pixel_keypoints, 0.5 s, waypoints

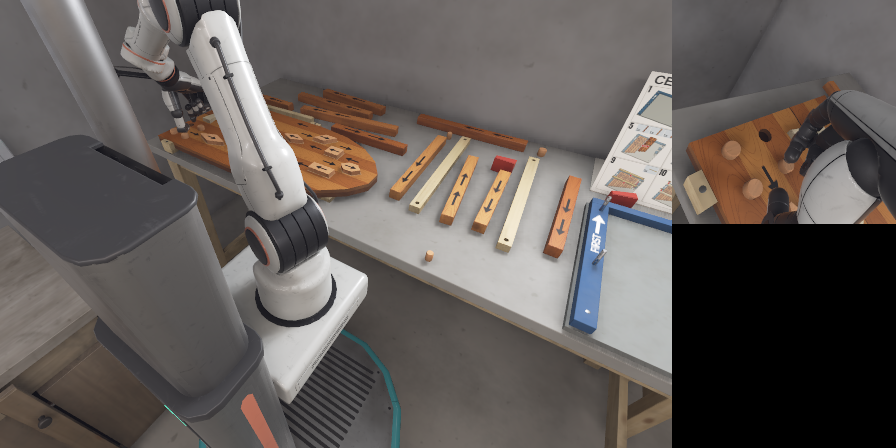R -452 -306 1036, 1 72 69, 5 -69 72, 20, tips 24 38 155, 24 95 156, 9 62 105, -14 57 93, -30 55 83. Base. Camera 1409, -1 -73 -69

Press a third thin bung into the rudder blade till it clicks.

R364289526374349528376343521t500500500i499500500m500500500r500500500l501501502 B500500500
